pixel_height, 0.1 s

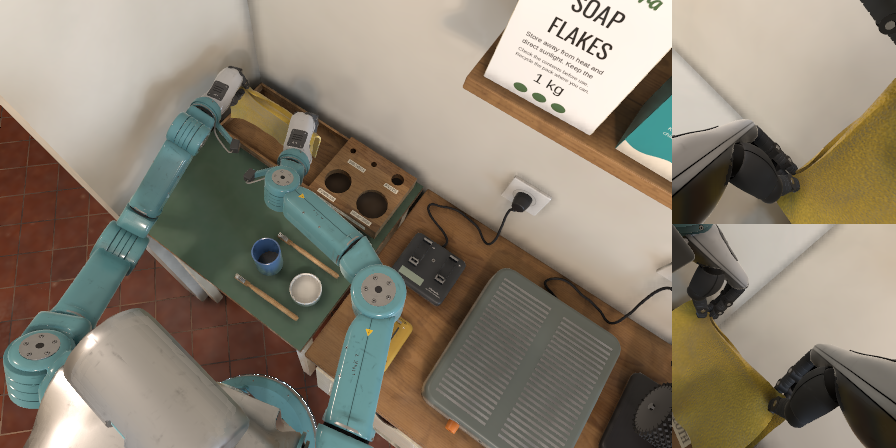R -37 932 615, 21 79 58, 18 -61 77, 0, tips 16 34 124, 21 49 125, 4 47 125. L -192 932 730, 18 77 61, -32 64 -70, 1, tips 14 -32 125, 22 -49 125, 4 -49 127. Base. Camera 1106, 3 92 38, 100 -3 0

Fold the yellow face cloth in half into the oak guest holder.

R320118167512497494500t504533485i497477487m502488493 L254077166511498492499t506462483i496524487m501513492 B500500500
